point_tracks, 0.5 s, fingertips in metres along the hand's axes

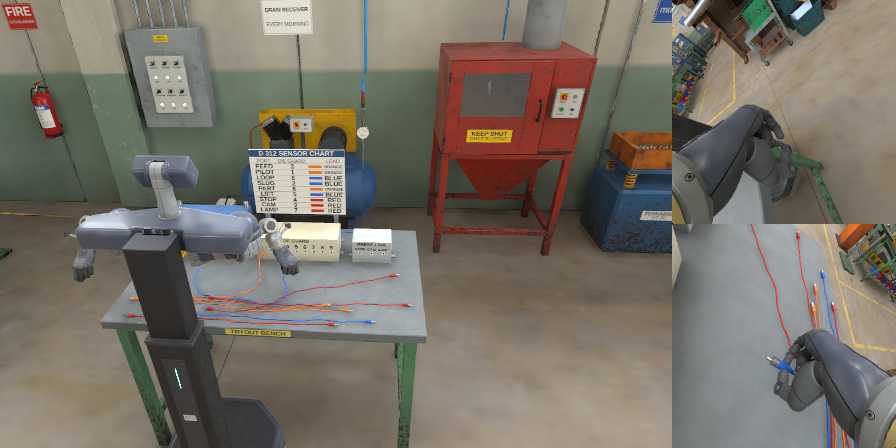R -207 216 1969, -11 81 58, 81 41 -42, 1, tips 18 36 105, 18 58 107, 7 45 62, -10 43 56, -22 42 51. L -1074 234 1941, 1 86 51, 10 -51 86, 9, tips 17 -30 106, 17 -65 108, 6 -43 74, -10 -40 66, -21 -39 59. Base. Camera 1232, -3 -86 -51
0: (289.0, 251.2, 1.899)
1: (285.8, 271.4, 1.973)
2: (289.5, 273.5, 1.964)
3 thumb: (0.018, 0.036, 0.105)
4 index: (0.018, 0.058, 0.107)
5 middle: (0.007, 0.045, 0.062)
6 ring: (-0.010, 0.043, 0.056)
7 little: (-0.022, 0.042, 0.051)
10: (77.0, 254.5, 1.880)
11: (87.3, 275.5, 1.953)
12: (83.5, 279.6, 1.929)
13 thumb: (0.017, -0.030, 0.106)
14 index: (0.017, -0.065, 0.108)
15 middle: (0.006, -0.043, 0.074)
16 ring: (-0.010, -0.040, 0.066)
17 little: (-0.021, -0.039, 0.059)
base: (0.000, 0.000, 0.000)

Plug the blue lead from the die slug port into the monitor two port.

0: (270.9, 246.9, 1.929)
1: (266.3, 267.4, 1.997)
2: (270.5, 268.8, 1.994)
3 thumb: (0.020, 0.052, 0.096)
4 index: (0.022, 0.043, 0.098)
5 middle: (0.007, 0.044, 0.063)
7 little: (-0.021, 0.041, 0.052)
10: (77.1, 254.5, 1.880)
11: (87.4, 275.4, 1.954)
12: (83.5, 279.5, 1.929)
14 index: (0.018, -0.065, 0.108)
15 middle: (0.006, -0.043, 0.075)
